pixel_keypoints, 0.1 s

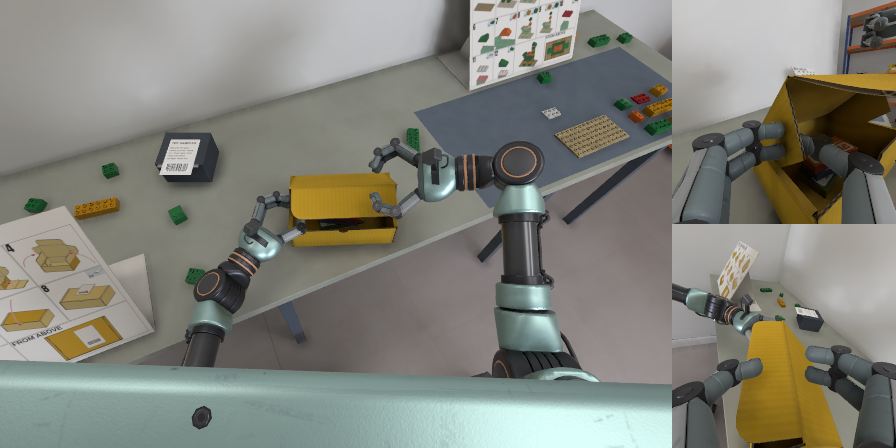R 63 -77 605, -93 4 37, 5 -97 23, 41, tips 0 -30 130, 12 28 131, -12 28 131. L -94 -49 710, 52 -76 39, 85 49 -18, 5, tips 0 14 132, 12 -8 132, -12 -6 131. Base. Head 2 60. Camera 707, 0 -50 -87

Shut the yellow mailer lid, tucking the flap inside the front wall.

R575415515516461534515422539t500500500i500501499m500500500 L421530501459468501452461500t500495497i500504499m500501500 B500500500
